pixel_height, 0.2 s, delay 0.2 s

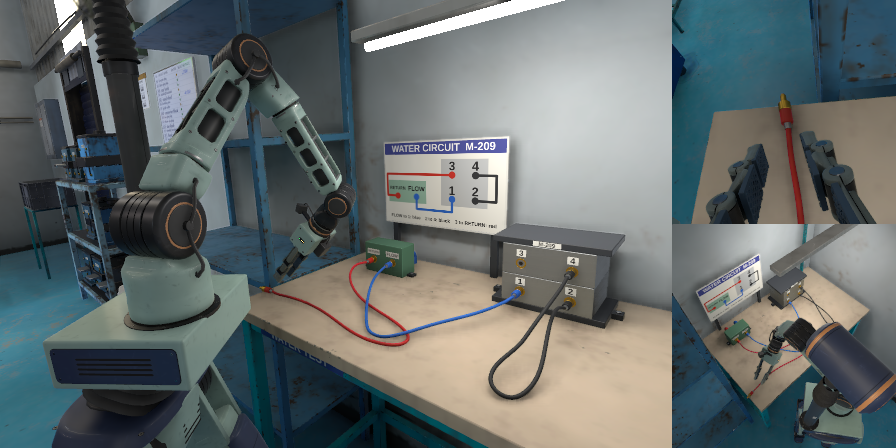R -159 347 992, -57 73 37, 54 0 84, 34. Camera 426, -1 22 98, 100 6 0

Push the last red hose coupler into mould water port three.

R271280041500506500499
